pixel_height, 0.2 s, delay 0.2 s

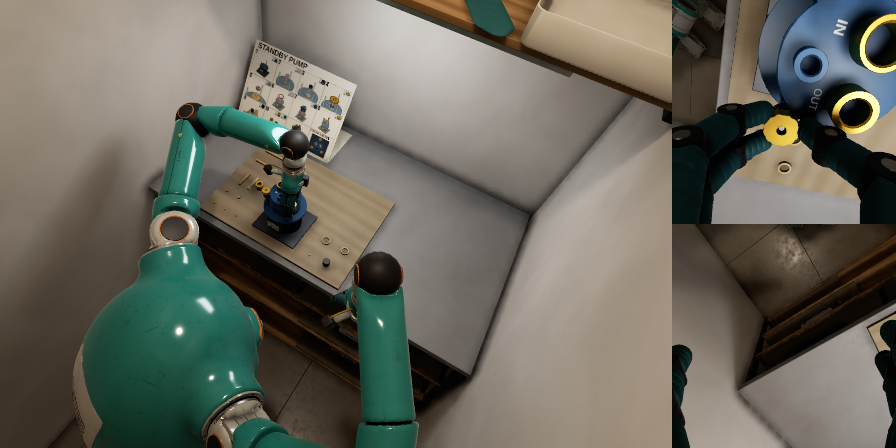R 123 786 296, 0 100 0, -49 0 87, 126, tips 0 -75 146, 12 74 147, -12 74 147. L -23 962 734, 0 100 0, 33 0 94, 15, tips 0 17 145, 12 -15 147, -12 -15 147. Base. Camera 1145, 9 82 57, 99 -11 0

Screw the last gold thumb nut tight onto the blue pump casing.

R355329358 L293203183501612499485t500487495i500510497m500511496 B500500500
